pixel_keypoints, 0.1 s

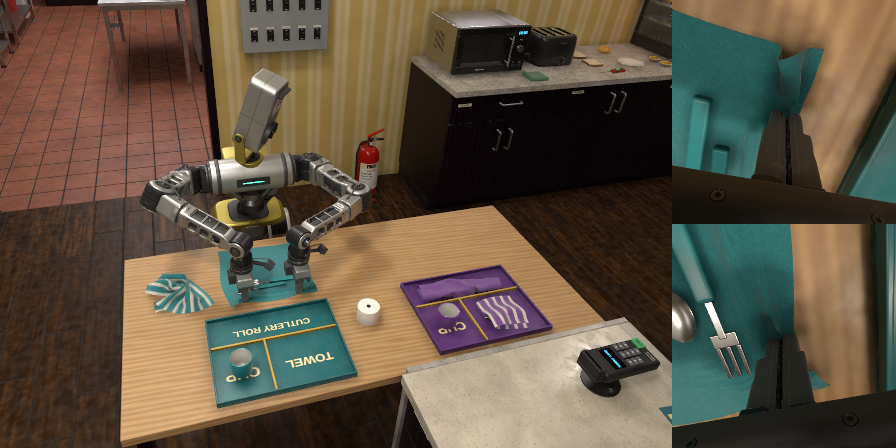R -287 233 1652, -3 81 58, 29 56 -77, 2. L -120 210 1695, -4 81 58, 29 56 -77, 1. Base. Camera 1178, 4 -81 -58

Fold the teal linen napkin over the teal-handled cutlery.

R406564502407603503409613499 L462551502463599499461590503
